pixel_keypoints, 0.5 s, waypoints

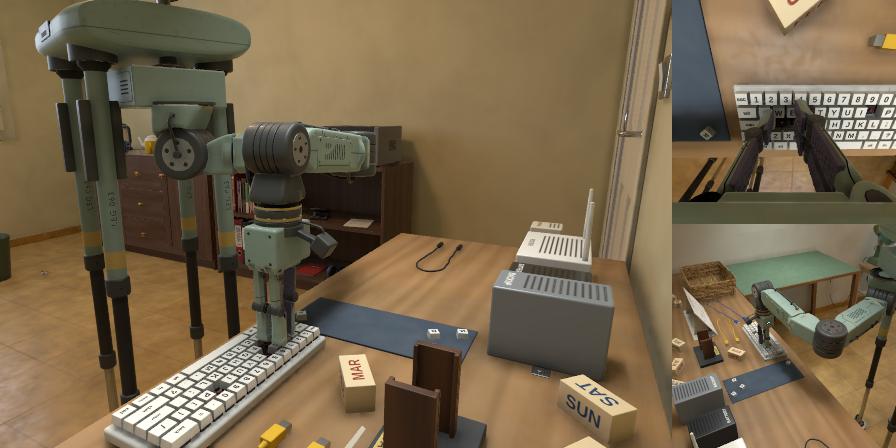R -79 142 632, -1 98 21, -48 18 -86, 26. Base. Camera 1061, 0 -97 -23

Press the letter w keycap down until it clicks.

R439544494449659489430677487
